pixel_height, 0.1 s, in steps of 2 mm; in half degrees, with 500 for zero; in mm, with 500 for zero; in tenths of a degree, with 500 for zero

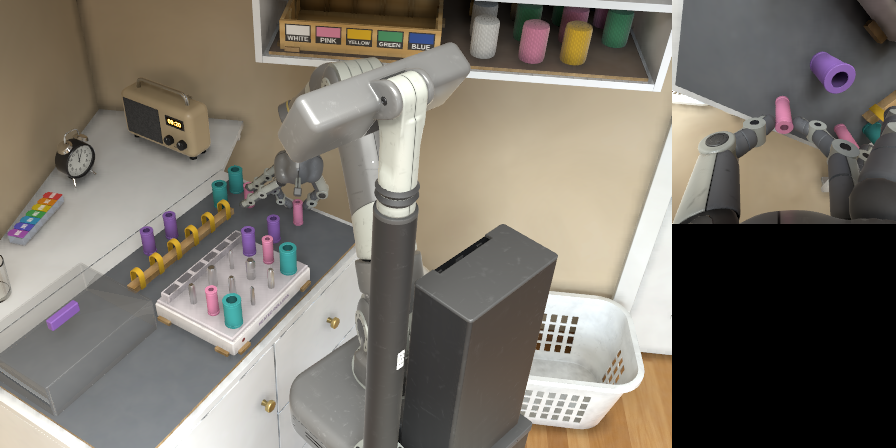R -80 1111 1477, -5 98 21, -100 -6 4, 22, tips 0 -24 176, 30 125 156, 0 22 178, -30 119 162. Base. Camera 1986, 1 62 78, 100 -1 0

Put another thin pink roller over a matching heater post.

R296196446500500500484t500506498i500493506m500489496r500501499 B500500500
